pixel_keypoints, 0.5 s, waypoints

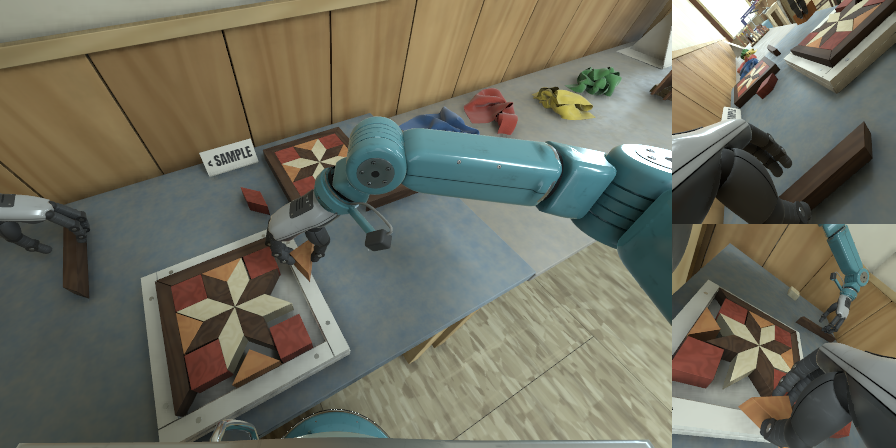R -58 53 477, 0 61 79, -100 1 -1, 25, tips 15 25 124, 21 64 125, 3 66 125. L -528 34 556, 0 61 79, -87 39 -30, 43, tips 15 -18 124, 21 -76 125, 4 -76 125. Base. Camera 517, 0 -61 -80

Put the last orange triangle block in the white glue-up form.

R439497473461560485443569471t501513497i499492497m501495498 L170462499206536497247514500t500500500i500500500m500500500 B500499500
